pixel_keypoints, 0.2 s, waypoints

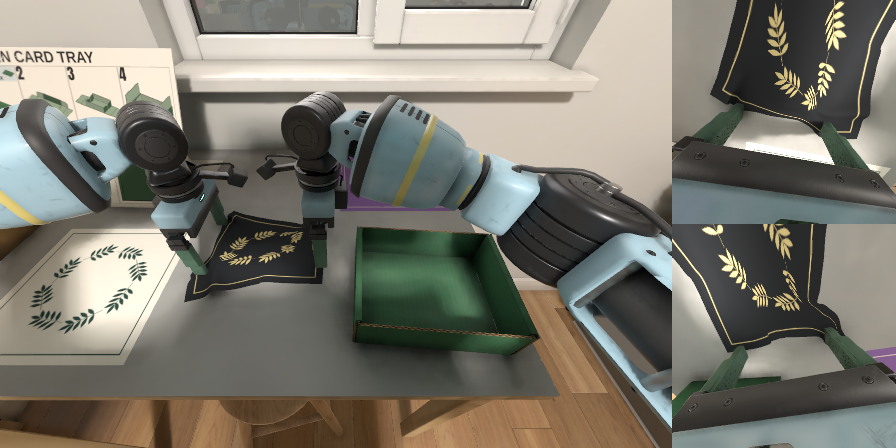R -26 24 477, 0 74 67, -1 -67 74, 108. L -233 33 473, 0 70 71, 1 71 -70, 108. Base. Head 0 46. Camera 1155, 0 -70 -72

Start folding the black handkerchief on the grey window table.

R482439515484561502487487513 L349452515364569514386492511 B500500500
